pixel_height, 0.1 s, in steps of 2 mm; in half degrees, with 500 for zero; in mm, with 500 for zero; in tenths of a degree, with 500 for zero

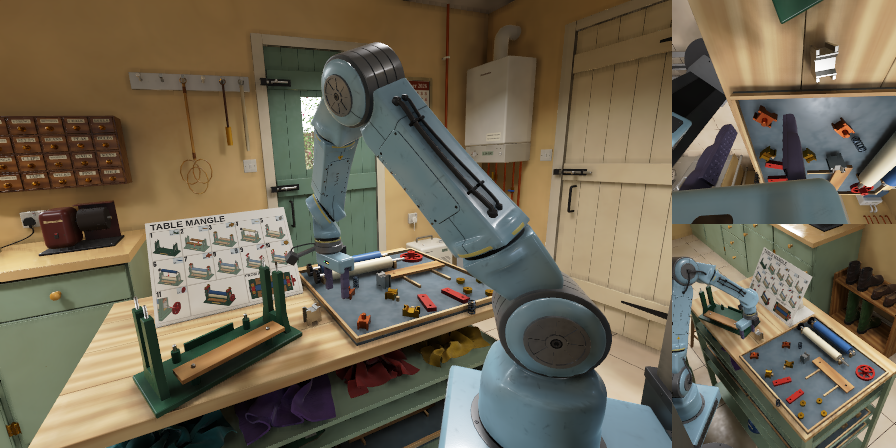R -31 312 727, 0 100 0, -56 0 83, 56. Base. Camera 1291, -1 21 98, 100 6 0

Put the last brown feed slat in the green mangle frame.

R342278488500506500500 B500500500
